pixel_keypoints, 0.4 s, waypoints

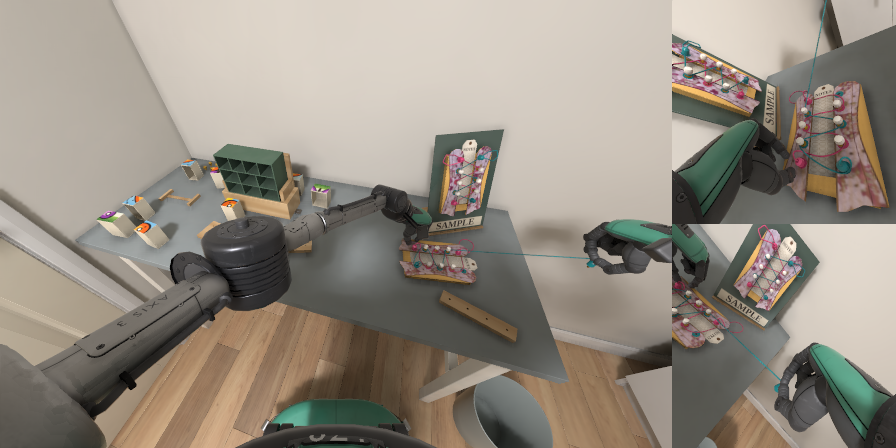R 518 75 450, 11 66 74, 4 -75 66, 0, tips 18 39 106, 19 50 108, 7 45 63, -10 43 56, -22 42 51. L 228 47 662, 5 67 74, -90 35 -26, 5, tips 15 -33 124, 16 -62 126, 6 -44 74, -10 -40 66, -21 -39 59. Base. Head 0 41. Camera 537, 0 -69 -72

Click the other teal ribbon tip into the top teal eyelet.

R821495483766562486759549487t500506497i501494496m500500500r500499500l500500500 L584483510570528507579522510t502503501i501500500m500500500r500500500l500500499 B500500500
